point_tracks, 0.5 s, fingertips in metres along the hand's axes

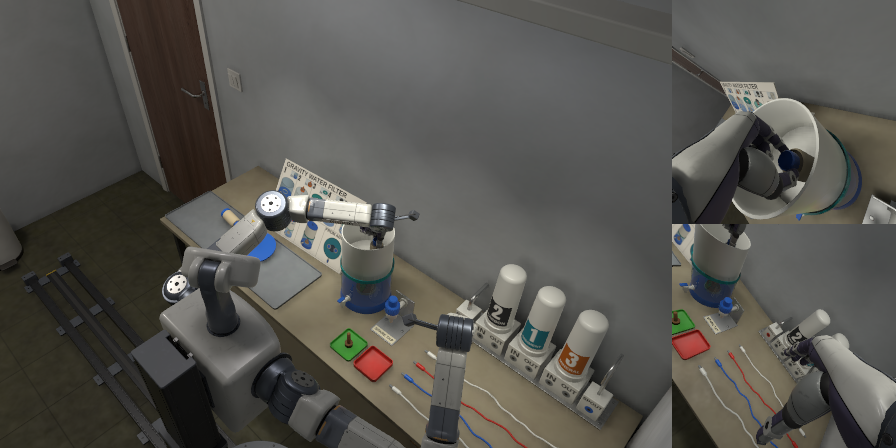R 274 301 1325, 1 74 67, 37 -63 68, 96, tips 15 -12 123, 21 106 124, 4 106 125, -13 107 122, -28 104 102. L 133 53 1752, 1 74 68, 18 66 -73, 12, tips 16 -28 124, 15 -65 125, 7 -44 69, -10 -40 61, -21 -40 55. Base. Camera 1519, -1 -74 -67
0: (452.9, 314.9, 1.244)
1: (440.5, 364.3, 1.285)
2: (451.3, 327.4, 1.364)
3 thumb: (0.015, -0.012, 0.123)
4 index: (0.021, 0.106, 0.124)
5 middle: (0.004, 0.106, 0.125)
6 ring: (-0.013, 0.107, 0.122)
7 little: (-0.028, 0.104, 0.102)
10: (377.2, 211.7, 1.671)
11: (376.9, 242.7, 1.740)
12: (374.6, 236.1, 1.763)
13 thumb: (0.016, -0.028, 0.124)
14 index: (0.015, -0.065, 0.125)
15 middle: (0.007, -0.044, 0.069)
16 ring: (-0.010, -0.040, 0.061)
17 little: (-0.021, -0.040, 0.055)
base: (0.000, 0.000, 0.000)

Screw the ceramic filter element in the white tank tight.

0: (453.0, 314.5, 1.245)
1: (440.7, 363.9, 1.286)
2: (451.5, 327.2, 1.366)
10: (377.3, 213.2, 1.677)
11: (373.5, 242.4, 1.752)
12: (377.7, 239.5, 1.762)
13 thumb: (0.016, -0.043, 0.120)
14 index: (0.018, -0.051, 0.121)
15 middle: (0.007, -0.044, 0.065)
16 ring: (-0.010, -0.041, 0.058)
17 little: (-0.021, -0.041, 0.053)
